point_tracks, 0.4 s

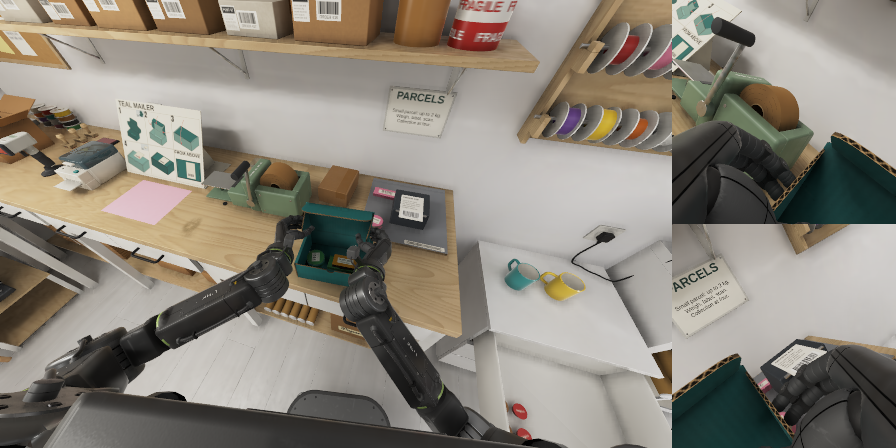R 78 27 582, -35 -43 83, 93 -28 24, 26, tips 13 20 105, 18 60 105, 3 58 105, -11 59 102, -24 61 92. L -82 2 606, 68 -26 69, 69 54 -48, 27, tips 13 -20 105, 18 -60 105, 3 -59 106, -11 -59 102, -23 -61 92. Base. Head 6 49. Camera 1483, 0 -66 -75
0: (390.7, 259.7, 0.482)
1: (357.1, 236.1, 0.577)
2: (373.1, 230.9, 0.588)
3: (0.013, 0.020, 0.105)
4: (0.018, 0.060, 0.105)
5: (0.003, 0.058, 0.105)
6: (-0.011, 0.059, 0.102)
7: (-0.024, 0.061, 0.092)
10: (265.3, 237.2, 0.523)
11: (310.3, 228.4, 0.595)
12: (299.5, 219.0, 0.617)
13: (0.013, -0.020, 0.105)
14: (0.018, -0.060, 0.105)
15: (0.003, -0.059, 0.106)
16: (-0.011, -0.059, 0.102)
17: (-0.023, -0.061, 0.092)
base: (0.000, 0.000, 0.000)
head: (0.098, 0.851)

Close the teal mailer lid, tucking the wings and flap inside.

0: (389.8, 259.5, 0.483)
1: (356.6, 235.9, 0.578)
2: (371.9, 230.9, 0.588)
4: (0.018, 0.055, 0.104)
5: (0.003, 0.058, 0.106)
6: (-0.011, 0.058, 0.102)
10: (266.2, 237.4, 0.523)
11: (310.9, 228.5, 0.595)
12: (300.5, 219.5, 0.617)
14: (0.018, -0.056, 0.105)
15: (0.004, -0.058, 0.106)
17: (-0.023, -0.061, 0.091)
